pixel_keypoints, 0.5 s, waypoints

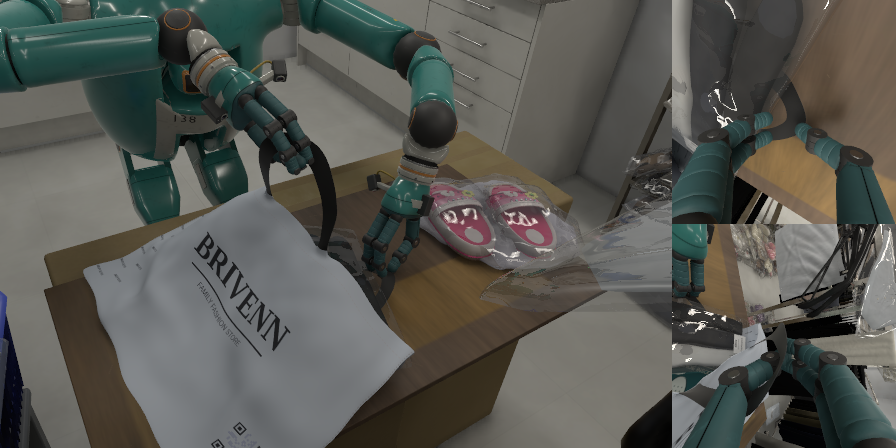R -49 -81 695, 67 72 -19, 19 -41 -89, 0, tips 0 0 144, 12 1 145, -12 -1 146. L 81 66 901, -28 92 27, 68 -1 73, 24, tips 0 21 145, 12 -20 147, -12 -20 146. Camera 618, 6 -79 -60

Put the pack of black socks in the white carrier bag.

R398307500459408501461396501t500523484i500481489m500480488 L573457502559559504540561499t500506502i500500499m500500500
